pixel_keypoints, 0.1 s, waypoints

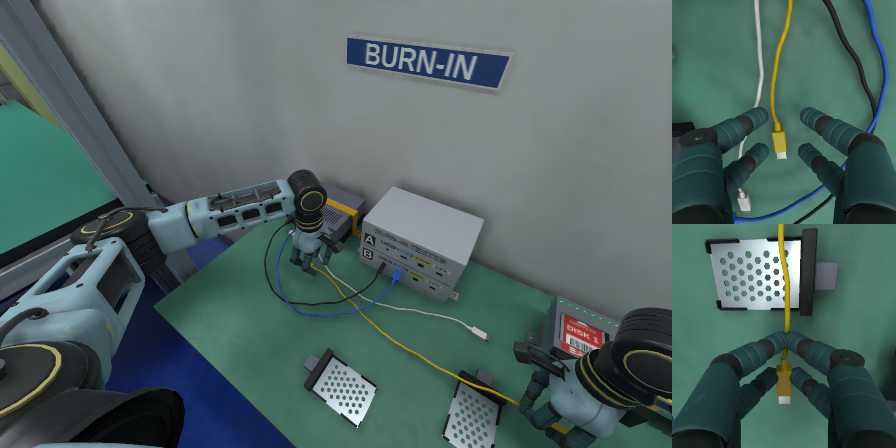R 322 302 406, -7 77 63, 57 -49 66, 0, tips 19 -2 130, 19 6 132, -19 12 131, -19 -12 131. L -55 97 656, 1 73 69, -65 53 -55, 26, tips 19 21 131, 19 -21 131, -19 -22 131, -19 21 131. Base. Camera 576, 0 -72 -69

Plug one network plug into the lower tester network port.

R761752496706804494707785494t500535469i500452447m500452453r500548452 L474505501470564497485546504t500501499i500500500m500501500r500500501 B500500499
